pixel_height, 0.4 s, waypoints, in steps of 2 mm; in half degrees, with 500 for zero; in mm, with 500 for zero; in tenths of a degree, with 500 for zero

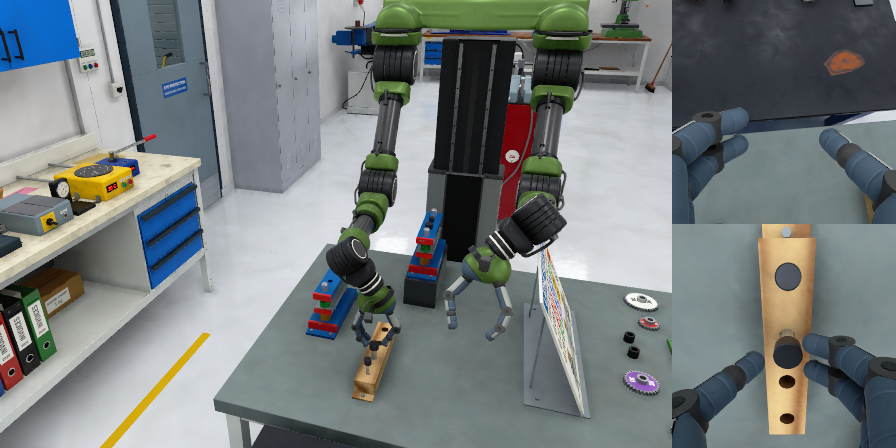R 87 801 1015, 0 100 0, -97 0 23, 29, tips 0 -23 145, 12 22 147, -12 22 147. L 249 593 786, -27 82 -51, -88 0 47, 54, tips 0 36 146, 12 -35 146, -12 -35 146. Base. Camera 1760, -1 43 90, 100 1 0

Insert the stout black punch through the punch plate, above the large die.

R374342473500500500493t500501500i500499500m500499500 L472326583500500500501t500500500i500500500m500500500 B500500500
